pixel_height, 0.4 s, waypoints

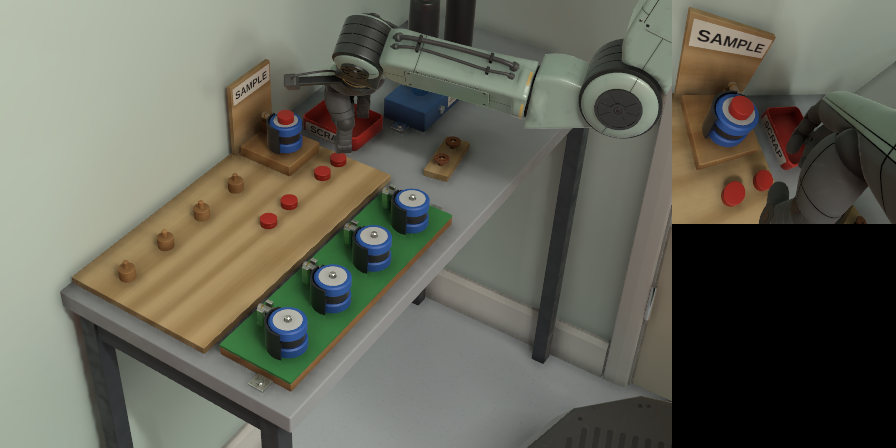R 5 1007 1409, 0 100 0, -9 0 100, 24, tips 22 26 129, 22 87 130, 8 53 90, -13 48 80. Base. Camera 1071, 0 64 77, 100 0 0

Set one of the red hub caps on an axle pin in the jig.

R338151033500500500497t500502500i500498499m501500500r500500500 B500500500
